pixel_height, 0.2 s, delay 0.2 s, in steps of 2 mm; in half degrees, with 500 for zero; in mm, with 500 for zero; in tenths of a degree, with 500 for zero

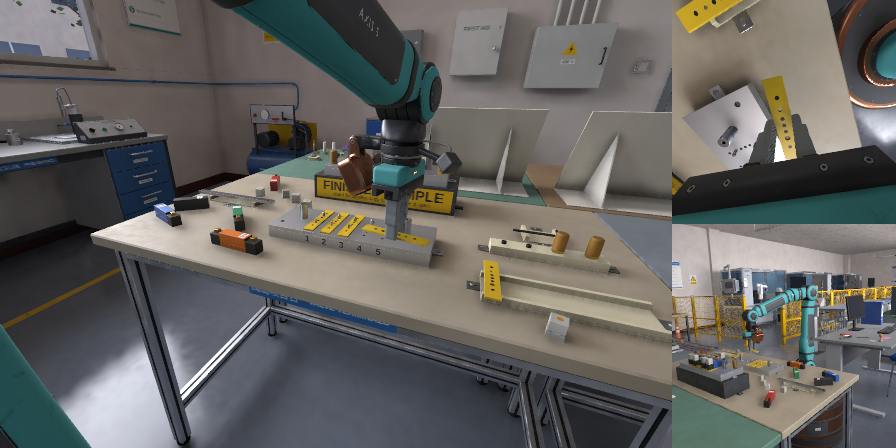R 108 225 501, 0 100 -1, -56 -1 -83, 23. Base. Camera 1107, 0 39 92, 100 -1 0

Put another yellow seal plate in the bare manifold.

R382216442501574500477 B500500500
